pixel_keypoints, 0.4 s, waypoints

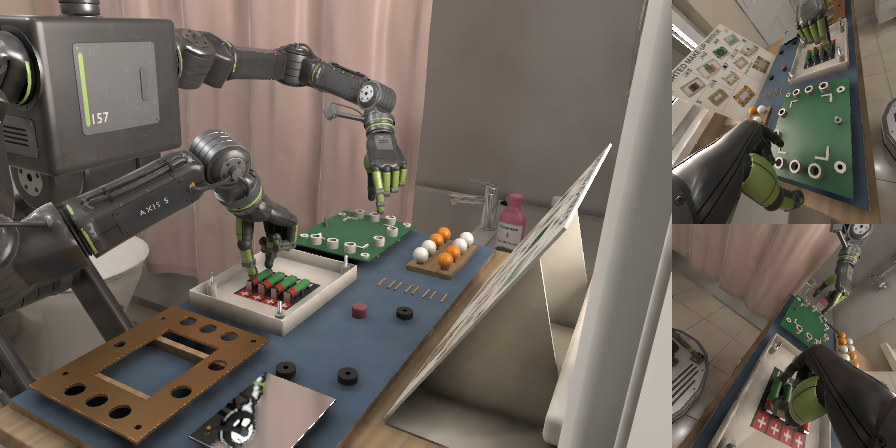R -120 66 904, -4 94 34, 51 -27 82, 14, tips 15 26 124, 15 67 125, 6 44 75, -10 40 66, -21 39 60. L 83 -47 1167, -2 94 35, -15 -35 93, 47, tips 15 -4 124, 15 -90 126, 6 -43 74, -10 -40 66, -21 -39 59. Base. Camera 423, 3 -94 -34

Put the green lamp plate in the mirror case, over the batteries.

R425436493418550490433538495t500499500i499501501m500500500r500500500l500500500 L541380500536458497542471502t500500500i500500500m500500500r500500499l501500500 B500500500
